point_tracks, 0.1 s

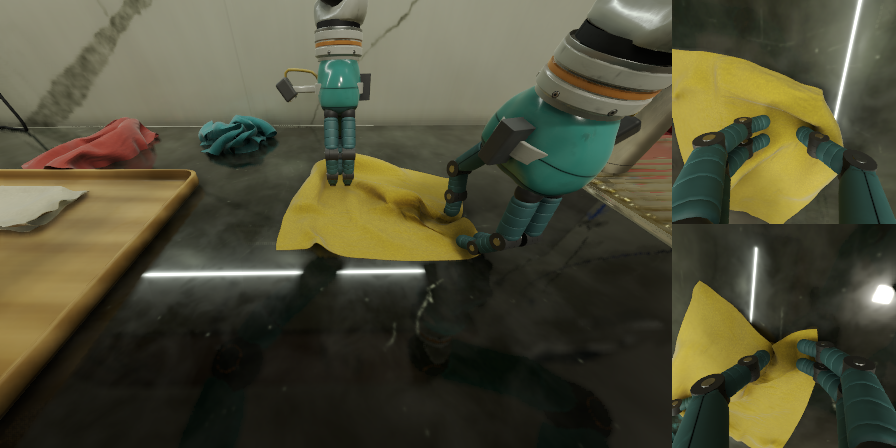R 157 -2 273, -5 56 82, 25 81 -54, 29, tips 0 -24 146, 12 22 146, -12 21 146. L 6 -87 368, 2 84 54, -1 -54 84, 28, tips 0 22 145, 12 -23 146, -12 -23 147. Base. Head 0 42. Camera 1052, 0 -74 -67
0: (545.0, 132.5, 0.174)
1: (453.3, 205.7, 0.286)
2: (475.6, 237.8, 0.259)
3: (0.000, -0.024, 0.146)
4: (0.012, 0.022, 0.146)
5: (-0.012, 0.021, 0.146)
10: (337.9, 84.0, 0.303)
11: (338.5, 165.3, 0.388)
12: (339.1, 175.2, 0.347)
13: (0.000, 0.022, 0.145)
14: (0.012, -0.023, 0.146)
15: (-0.012, -0.023, 0.147)
base: (0.000, 0.000, 0.000)
head: (-0.001, 0.734)

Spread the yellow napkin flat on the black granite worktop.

0: (545.8, 137.0, 0.174)
1: (453.0, 206.8, 0.288)
2: (478.0, 242.8, 0.258)
4: (0.012, 0.028, 0.148)
5: (-0.012, 0.027, 0.148)
10: (337.4, 86.2, 0.307)
11: (337.9, 165.6, 0.395)
12: (338.5, 177.1, 0.347)
13: (0.000, 0.030, 0.147)
14: (0.012, -0.023, 0.147)
15: (-0.012, -0.024, 0.147)
